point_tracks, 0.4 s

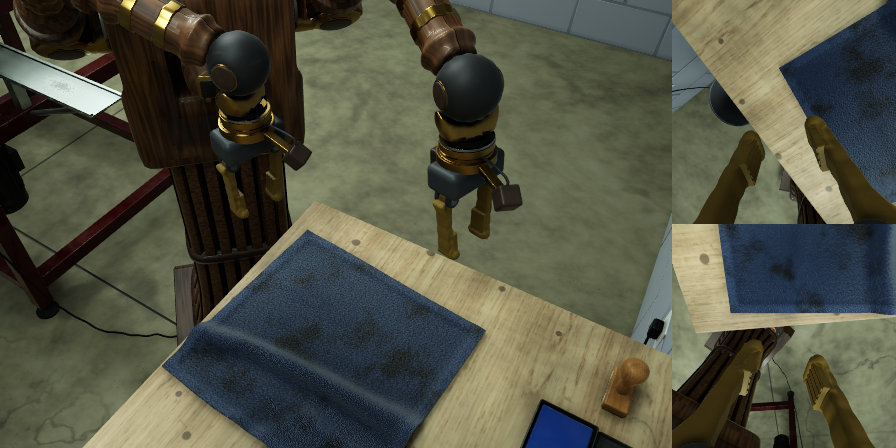R -111 -38 825, 0 70 72, -79 44 -43, 40. L 166 15 764, 12 77 63, -79 45 -41, 40. Camera 1596, 0 -70 -72
0: (246.3, 126.1, 0.738)
1: (273.7, 186.9, 0.838)
2: (237.1, 205.2, 0.812)
10: (465.3, 156.8, 0.689)
11: (446.6, 245.6, 0.752)
12: (479.2, 224.0, 0.777)

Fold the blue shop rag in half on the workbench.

0: (265.8, 132.8, 0.757)
1: (286.9, 192.2, 0.855)
2: (258.9, 208.6, 0.832)
10: (465.4, 179.3, 0.693)
11: (453.5, 265.5, 0.755)
12: (478.2, 245.3, 0.778)
